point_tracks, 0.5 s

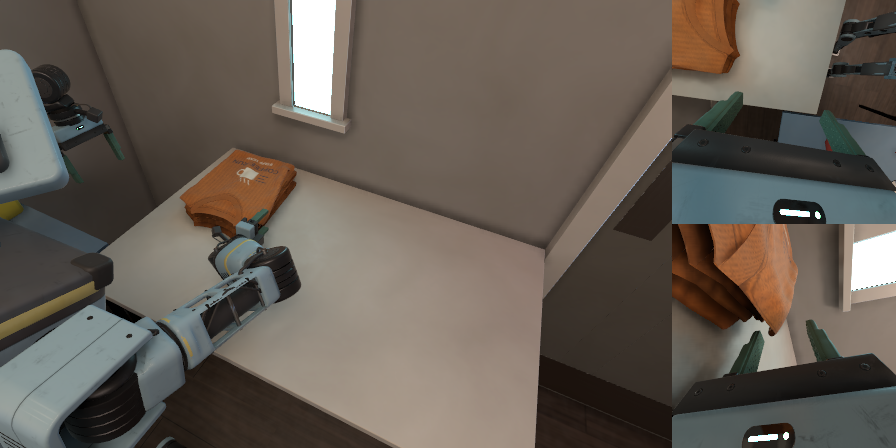R -229 -9 1153, 36 -53 77, 11 -79 -60, 60. L -605 -147 926, 16 78 60, -48 60 -65, 108. Base. Camera 887, 5 -71 -70
0: (242.2, 241.7, 1.061)
1: (263.2, 230.0, 1.177)
2: (263.0, 210.0, 1.129)
10: (70.2, 120.6, 0.853)
11: (74.7, 178.2, 0.885)
12: (119.8, 153.5, 0.967)
base: (0.000, 0.000, 0.000)

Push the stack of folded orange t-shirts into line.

0: (244.1, 239.4, 1.068)
1: (264.7, 227.9, 1.185)
2: (264.5, 207.9, 1.137)
